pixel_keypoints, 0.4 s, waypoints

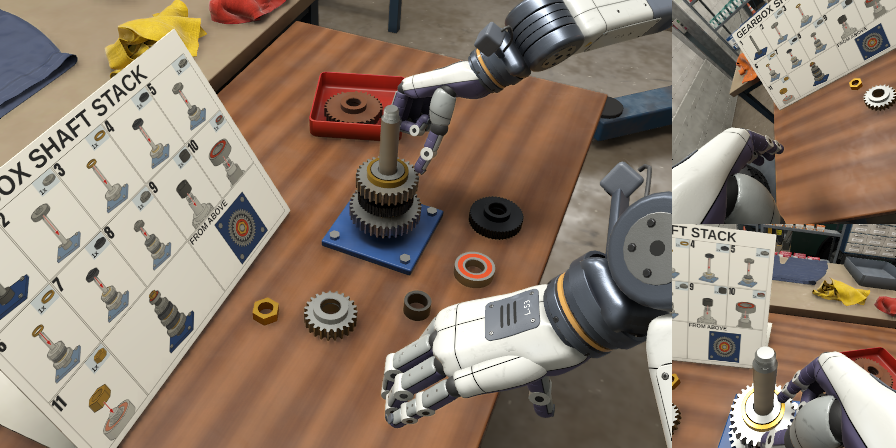R 91 -91 933, -31 90 31, -78 -43 45, 21, tips 16 22 128, 16 72 129, 6 43 71, -10 40 63, -21 39 57. L 110 140 591, 0 73 69, 99 11 -12, 96, tips 15 12 123, 21 -106 124, 4 -106 125, -13 -107 122, -28 -104 102. Base. Camera 1435, 0 -73 -69

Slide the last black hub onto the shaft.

R689324568690464557637441561t500474497i499526497m500500503r500500502l500500502 L656607500706766500564737500 B500500500
